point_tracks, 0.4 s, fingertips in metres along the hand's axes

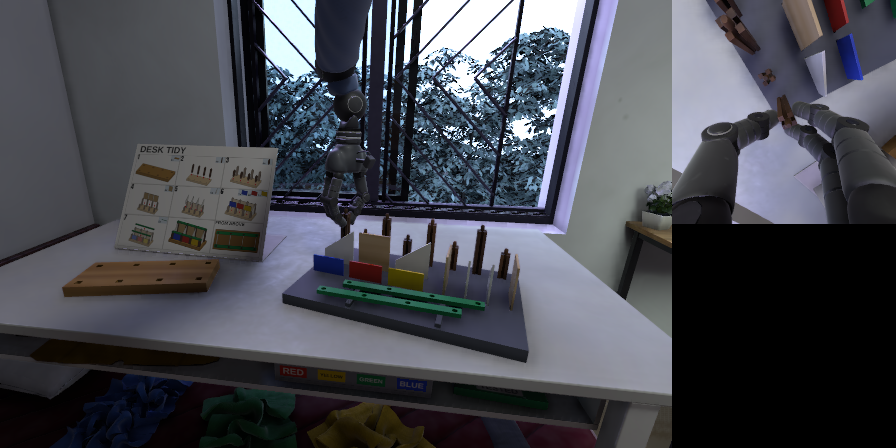R 23 -18 878, -3 97 25, -81 12 -57, 10, tips 0 -17 177, 15 19 178, -15 11 178. Base. Camera 367, 1 -95 -31
0: (346.3, 167.1, 0.847)
1: (349.0, 215.1, 0.886)
2: (339.3, 216.4, 0.869)
3 thumb: (0.000, -0.017, 0.177)
4 index: (0.015, 0.019, 0.178)
5 middle: (-0.015, 0.011, 0.178)
base: (0.000, 0.000, 0.000)

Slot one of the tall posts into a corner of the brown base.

0: (346.2, 166.2, 0.846)
1: (347.4, 214.5, 0.882)
2: (340.9, 215.4, 0.871)
3 thumb: (0.000, -0.010, 0.175)
4 index: (0.015, 0.015, 0.176)
5 middle: (-0.015, 0.006, 0.177)
